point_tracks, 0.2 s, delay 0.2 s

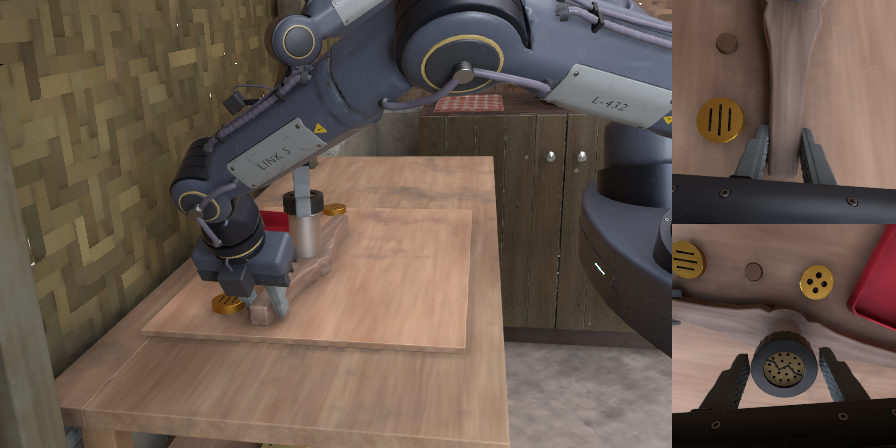R -47 -34 984, 5 95 31, -4 -31 95, 67. L -88 102 868, 19 66 73, 96 5 -29, 29. Base. Camera 390, -5 -95 -31
0: (296.7, 116.4, 0.947)
1: (302.1, 208.1, 0.943)
2: (302.3, 191.4, 1.026)
10: (238.3, 242.8, 0.781)
11: (283.5, 304.7, 0.861)
12: (248.1, 301.7, 0.875)
base: (0.000, 0.000, 0.000)

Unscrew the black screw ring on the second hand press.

0: (297.2, 115.8, 0.947)
1: (278.3, 205.6, 0.958)
2: (325.8, 192.4, 1.011)
10: (238.3, 242.6, 0.781)
11: (273.1, 303.6, 0.865)
12: (258.4, 302.4, 0.871)
